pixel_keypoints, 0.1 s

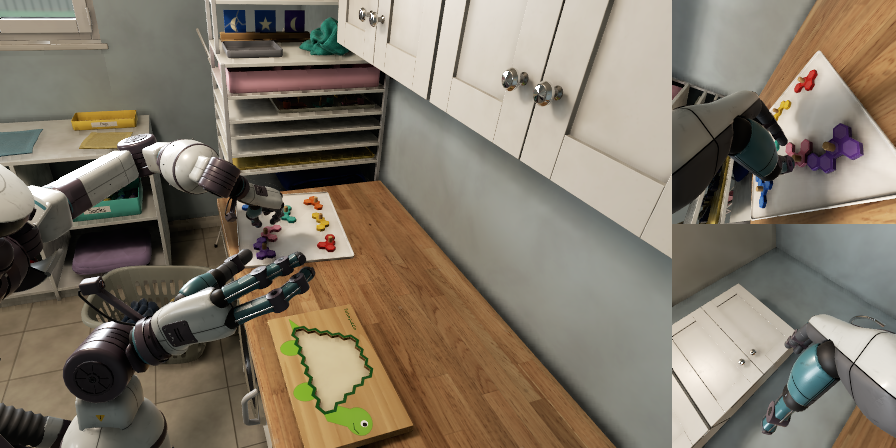R -96 54 641, 67 -52 53, 63 3 -77, 119, tips 21 -14 152, 30 130 154, 6 130 155. L -208 -8 1361, -14 53 84, -92 23 -31, 10, tips 21 -37 153, 23 -80 155, 8 -55 93. Camera 803, 5 -84 -53

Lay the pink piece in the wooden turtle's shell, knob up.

R360637499407549499459564499t500500500i500500500 L431459515424495513433491514t500500500i500500500m500500500
